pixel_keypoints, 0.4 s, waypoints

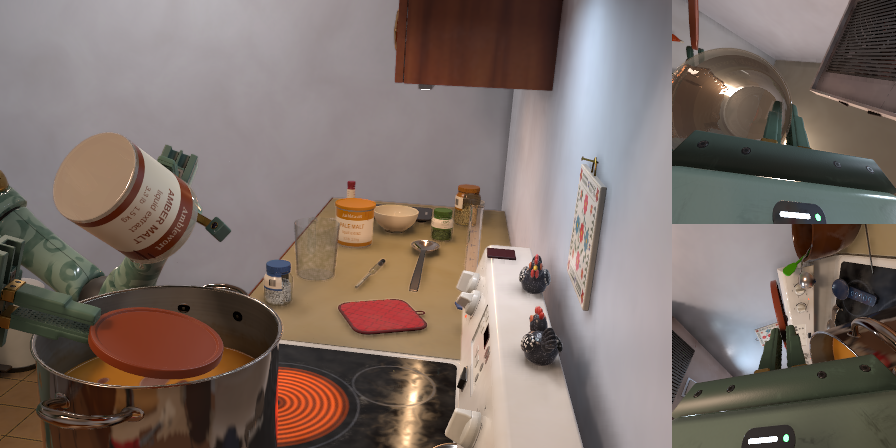R -236 93 657, 96 28 9, -29 92 26, 9. L -213 -66 867, 18 -22 -96, 31 -91 26, 8. Base. Camera 635, 4 -96 -27

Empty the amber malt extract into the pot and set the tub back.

R130595499250632501246660498 L332453494327414489322436493 B500500500
